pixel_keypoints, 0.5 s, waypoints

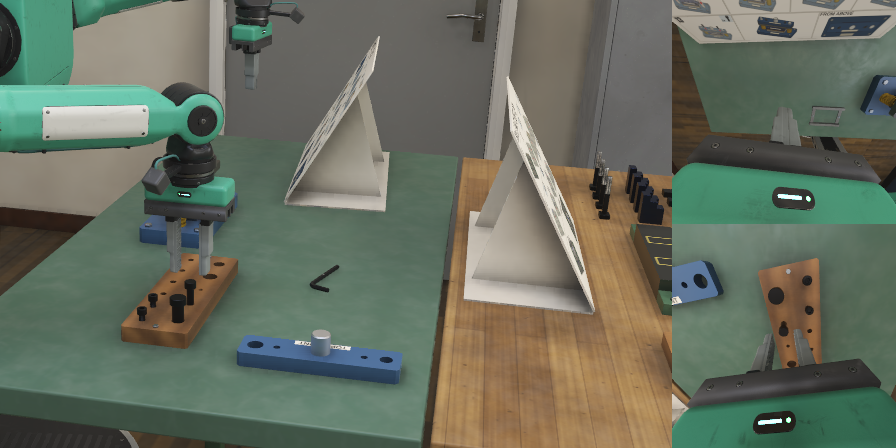R -198 54 1306, -5 94 34, -99 -10 13, 29. L -174 -289 1971, -5 94 33, -27 31 -91, 0. Base. Camera 582, 5 -94 -34

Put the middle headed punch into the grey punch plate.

R353456506 B500500500
